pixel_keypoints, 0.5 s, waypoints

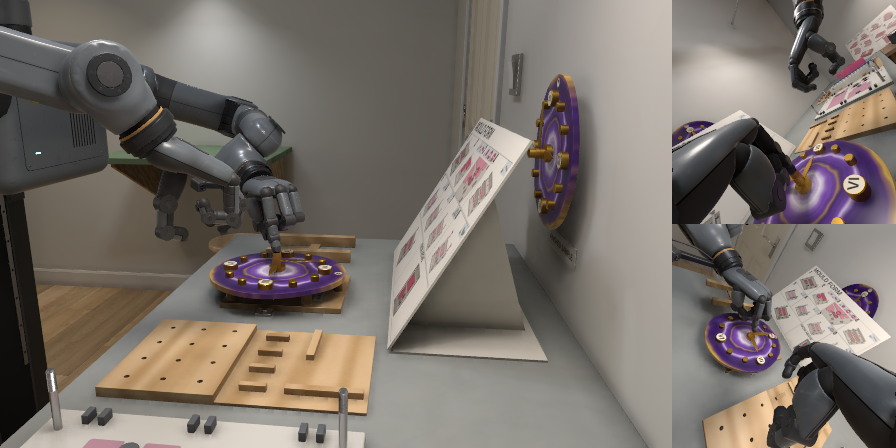R -164 19 691, 0 97 24, 88 -12 47, 24, tips 17 19 107, 26 74 109, 6 44 75, -13 40 67. L -91 31 872, 28 93 -23, -46 34 82, 0, tips 23 -43 81, 24 -48 124, 6 -44 75, -13 -40 67. Base. Camera 313, 0 -97 -25

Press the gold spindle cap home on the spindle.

R366379498352526497389519500t500500500i500500500m500500499r500500500 L424435500440540502444536502t500499500i500502500m500500500r500500500 B500500500
